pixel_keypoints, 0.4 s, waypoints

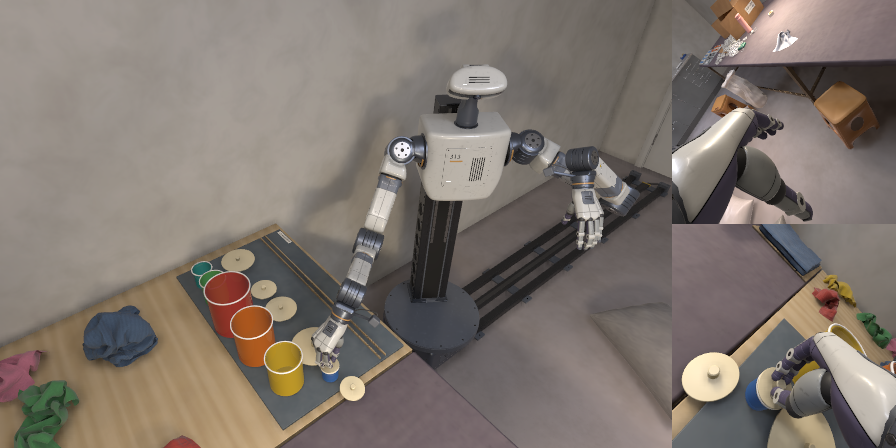R -17 405 1377, -1 81 59, -67 43 -60, 7, tips 15 35 124, 24 55 125, 7 59 125, -10 40 58, -21 40 53. L 716 27 1411, 2 78 62, -4 -62 78, 96, tips 15 12 123, 21 -106 124, 4 -106 125, -13 -107 122, -28 -104 102. Base. Camera 1253, -2 -78 -62

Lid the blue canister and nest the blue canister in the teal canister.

R493671512495708510491714514t501518493i498492497m499491496r499502498l500501498 L747463503726493502743530502 B500500500
